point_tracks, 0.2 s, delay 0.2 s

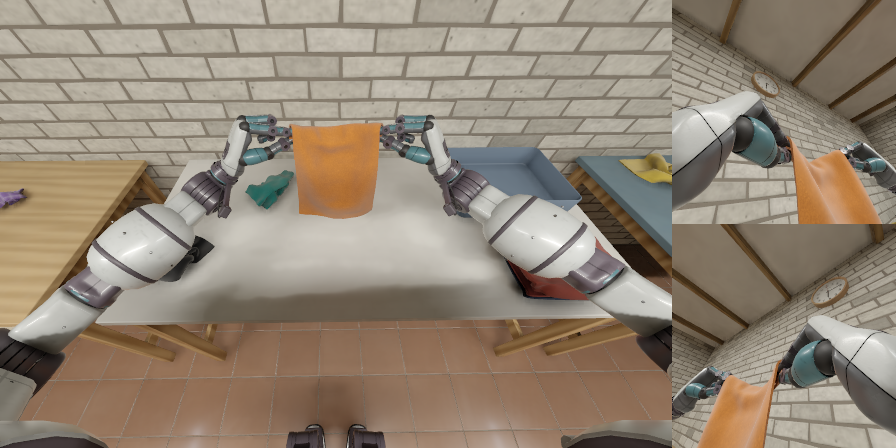R 111 -209 563, -94 -24 24, 3 -76 -64, 0, tips 17 51 154, 25 67 156, 9 55 82. L -109 -209 560, 92 -27 28, 3 75 66, 0, tips 18 -45 155, 25 -64 155, 9 -55 83. Base. Head 0 52. Camera 1483, 0 -62 -79
0: (435.4, 141.8, 0.534)
1: (381.4, 138.1, 0.569)
2: (382.7, 129.5, 0.556)
3: (0.017, 0.051, 0.154)
4: (0.025, 0.067, 0.156)
5: (0.009, 0.055, 0.082)
10: (235.0, 142.7, 0.527)
11: (288.9, 137.7, 0.567)
12: (287.6, 129.2, 0.554)
13: (0.018, -0.045, 0.155)
14: (0.025, -0.064, 0.155)
15: (0.009, -0.055, 0.083)
base: (0.000, 0.000, 0.000)
head: (-0.001, 0.907)

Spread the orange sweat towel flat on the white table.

0: (435.4, 142.5, 0.535)
1: (381.7, 138.0, 0.569)
2: (383.0, 129.7, 0.555)
3: (0.022, 0.060, 0.152)
4: (0.026, 0.059, 0.153)
10: (235.5, 144.1, 0.529)
11: (289.1, 138.0, 0.567)
12: (287.7, 129.7, 0.553)
13: (0.022, -0.056, 0.151)
14: (0.026, -0.057, 0.153)
15: (0.009, -0.055, 0.082)
head: (0.000, 0.907)
